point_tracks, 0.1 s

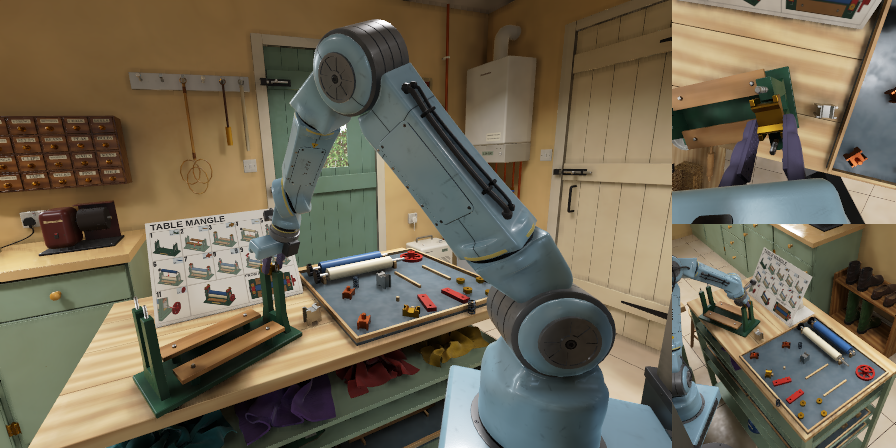R -144 99 768, -26 83 50, 69 -20 70, 27. Base. Camera 1291, -6 -98 -21
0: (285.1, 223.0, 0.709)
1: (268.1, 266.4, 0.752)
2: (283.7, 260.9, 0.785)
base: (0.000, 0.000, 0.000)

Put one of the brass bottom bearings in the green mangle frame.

0: (285.3, 225.2, 0.710)
1: (272.9, 266.7, 0.763)
2: (279.6, 264.3, 0.777)
